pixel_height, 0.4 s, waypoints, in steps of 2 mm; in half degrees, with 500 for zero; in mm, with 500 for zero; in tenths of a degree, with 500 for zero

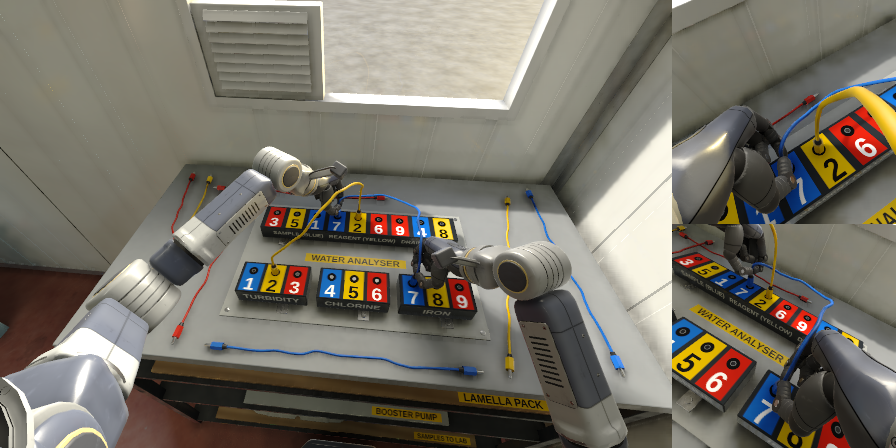R 162 516 336, -35 94 -1, -7 -2 100, 0, tips 18 40 105, 19 53 107, 7 44 64, -9 41 57, -21 40 52. L 8 516 531, 34 94 -8, -27 2 -96, 0, tips 19 -39 104, 19 -52 106, 7 -44 64, -9 -41 57, -21 -41 52. Base. Camera 1388, 0 73 68, 100 0 0

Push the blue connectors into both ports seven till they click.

R413279429498500500501t504525481i506474480m500501499r499501499l500501499 L338214426498500501501t503475483i506525481m500499499r499499499l500499499 B500500500
